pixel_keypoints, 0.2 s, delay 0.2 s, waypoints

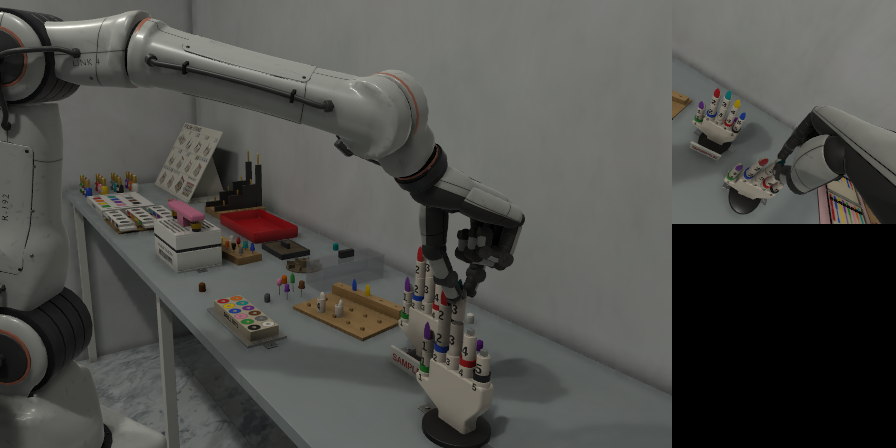R 173 87 799, 7 94 33, 88 -21 43, 0, tips 21 53 175, 23 82 177, 10 64 89, -15 61 79, -31 60 72. Base. Camera 508, 2 -97 -26

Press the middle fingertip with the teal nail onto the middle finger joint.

R623480504616606503629600505t502516494i503483494m500500500r500500499l501500500 B500500500
